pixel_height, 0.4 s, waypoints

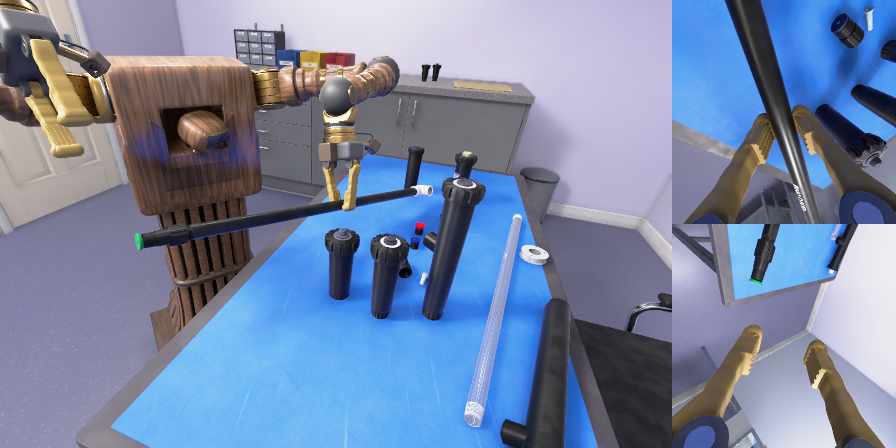R -298 108 378, 53 70 -48, 62 -70 -34, 45. L 26 306 615, 8 94 -33, 69 -29 -66, 19. Camera 418, 2 50 87, 100 -4 0

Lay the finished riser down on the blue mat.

R068129310500500500500 L380207067528493504481
